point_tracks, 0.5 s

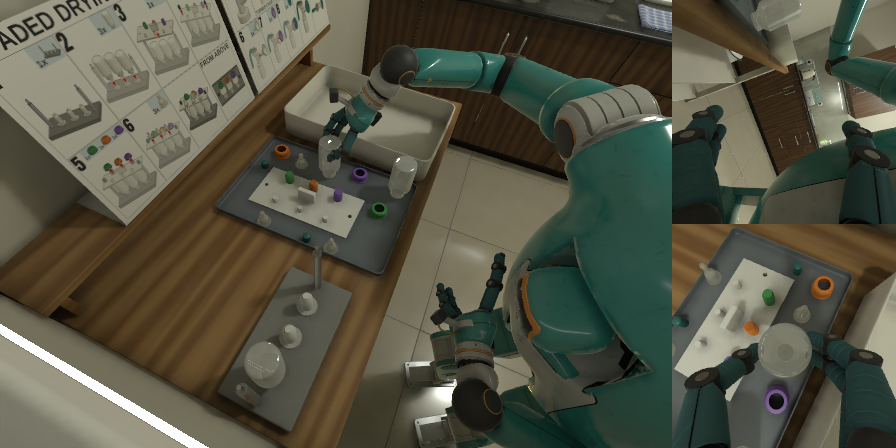R -12 -184 775, -57 50 65, -9 -82 56, 45, tips 0 -31 145, 12 31 146, -12 32 146. L 267 107 650, 23 -72 66, 43 -53 -73, 126, tips 0 75 145, 12 -74 147, -12 -74 147. Base. Camera 630, 4 -57 -82
0: (361.1, 109.0, 0.696)
1: (331.1, 155.6, 0.757)
2: (328.9, 136.7, 0.793)
3: (0.000, -0.031, 0.145)
4: (0.012, 0.031, 0.146)
5: (-0.012, 0.032, 0.146)
10: (471.8, 333.1, 0.571)
11: (497.9, 260.2, 0.597)
12: (444.0, 290.3, 0.703)
13: (0.000, 0.075, 0.145)
14: (0.012, -0.074, 0.147)
15: (-0.012, -0.074, 0.147)
base: (0.000, 0.000, 0.000)

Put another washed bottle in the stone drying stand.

0: (358.7, 97.0, 0.663)
1: (328.0, 145.4, 0.726)
2: (325.6, 130.6, 0.754)
3: (0.000, -0.023, 0.143)
4: (0.012, 0.025, 0.145)
5: (-0.012, 0.024, 0.145)
